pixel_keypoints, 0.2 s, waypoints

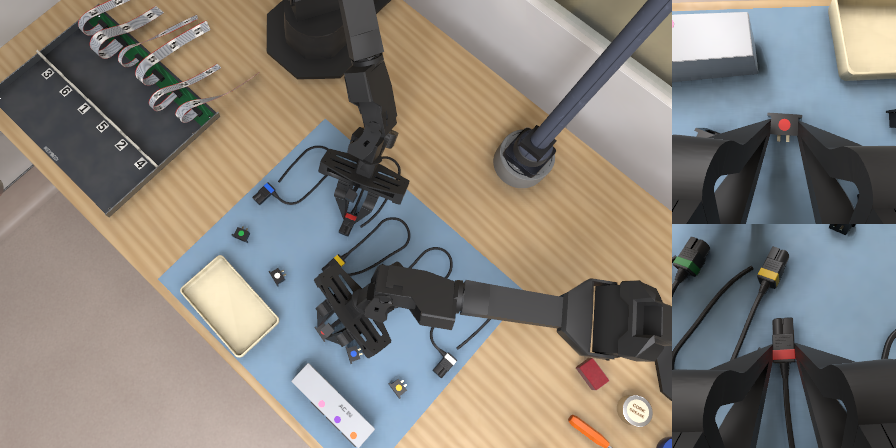R 28 -18 987, -19 68 71, -92 -38 11, 19. L -14 178 933, -41 45 79, -57 -80 16, 22. Camera 1817, 0 -27 -96

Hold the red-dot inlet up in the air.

R530410500526491500504477500 L522619499486643499497666501
